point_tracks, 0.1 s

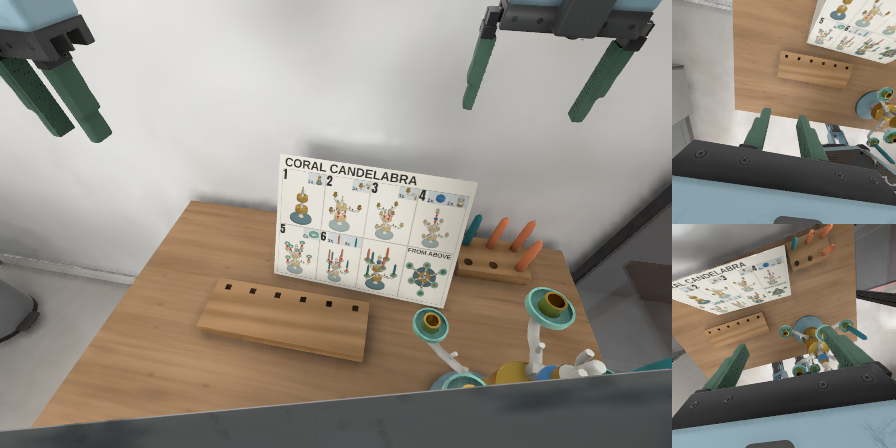R 210 -136 338, 1 66 76, 97 19 -17, 104. L -265 -101 308, 0 66 75, 97 18 -16, 37. Base. Camera 668, 0 -66 -75
0: (590.5, -40.1, 0.247)
1: (465.1, 94.7, 0.348)
2: (584.2, 107.6, 0.327)
10: (-32.2, -27.0, 0.218)
11: (99.0, 127.2, 0.304)
12: (52.2, 120.2, 0.313)
base: (0.000, 0.000, 0.000)

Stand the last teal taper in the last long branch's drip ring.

0: (567.8, -46.1, 0.272)
1: (474.1, 83.0, 0.370)
2: (548.6, 90.5, 0.356)
10: (-30.7, -26.3, 0.219)
11: (99.5, 127.2, 0.305)
12: (52.9, 120.2, 0.314)
